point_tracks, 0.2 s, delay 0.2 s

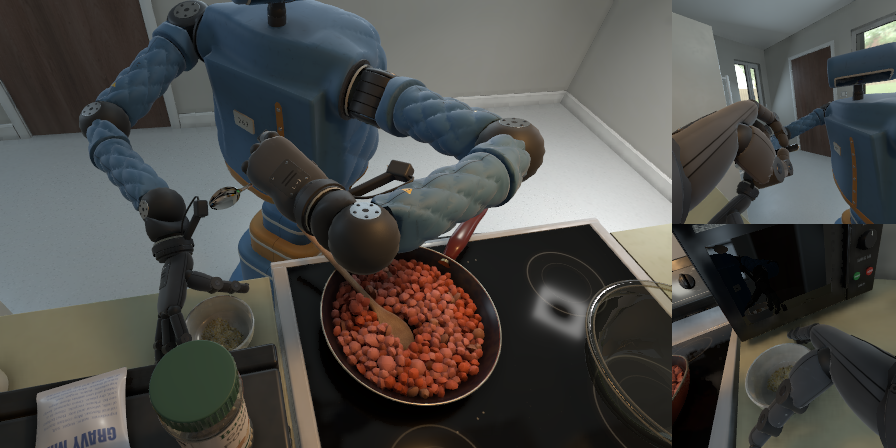R -190 167 664, 68 67 29, -38 66 -65, 96, tips 22 -30 114, 31 125 114, 6 132 118, -22 144 97. L -79 -84 575, -21 -10 97, 74 64 22, 0, tips 17 -35 108, 24 -52 109, 6 -44 69, -13 -41 62. Camera 644, 8 -68 -73
0: (159.4, 279.0, 0.630)
1: (237.6, 298.1, 0.702)
2: (197.2, 356.8, 0.627)
3: (0.022, -0.030, 0.114)
4: (0.031, 0.125, 0.114)
5: (0.006, 0.132, 0.118)
6: (-0.022, 0.144, 0.097)
10: (287.2, 159.1, 0.458)
11: (284.3, 168.4, 0.577)
12: (273.4, 159.0, 0.573)
13: (0.017, -0.035, 0.108)
14: (0.024, -0.052, 0.109)
15: (0.006, -0.044, 0.069)
16: (-0.013, -0.041, 0.062)

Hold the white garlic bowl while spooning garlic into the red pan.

0: (161.3, 281.5, 0.632)
1: (239.1, 300.4, 0.704)
2: (199.0, 359.1, 0.629)
3: (0.022, -0.032, 0.113)
4: (0.031, 0.127, 0.113)
5: (0.006, 0.132, 0.117)
10: (287.4, 159.2, 0.458)
11: (284.5, 168.5, 0.577)
12: (273.6, 159.0, 0.573)
13: (0.018, -0.038, 0.106)
14: (0.024, -0.049, 0.107)
16: (-0.013, -0.041, 0.061)
